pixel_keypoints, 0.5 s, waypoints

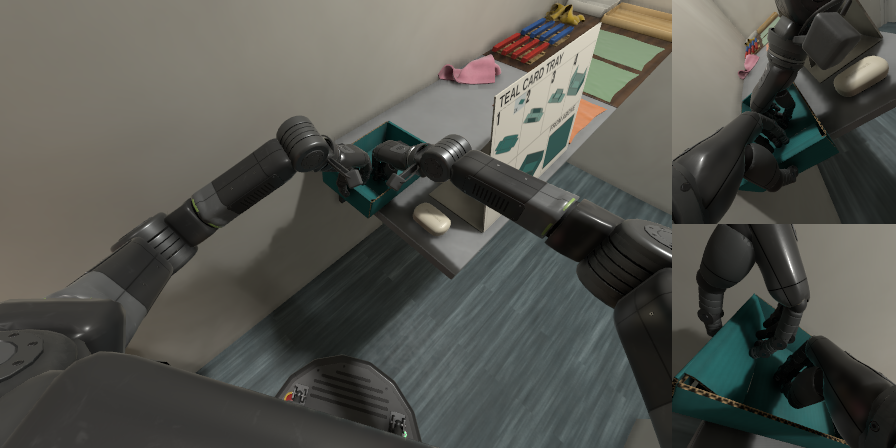R 110 -125 711, -13 37 92, -57 -79 24, 0, tips 10 44 119, 21 48 125, 3 52 125, -13 51 122, -27 53 109. L 43 -91 652, 7 51 86, -71 63 -32, 37, tips 15 -22 124, 21 -72 125, 4 -75 125, -13 -71 121, -27 -73 109. Base. Head 14 52. Camera 1337, -2 -56 -83

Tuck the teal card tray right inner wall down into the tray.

R554388510543436508538427508t499501500i500500499m500500501r500501500l500500500 L517392526508458516522442516t500494499i500503500m500503499r500502500l500503500 B500500500
